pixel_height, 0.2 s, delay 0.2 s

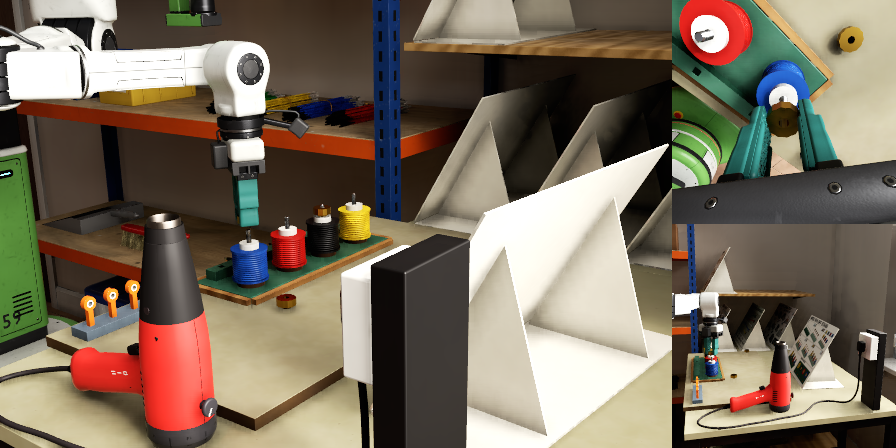R -147 346 1248, 0 100 0, 28 0 -96, 27. Base. Camera 484, -1 28 96, 100 3 0

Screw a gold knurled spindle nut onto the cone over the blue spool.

R246223124500500500473 B500500500
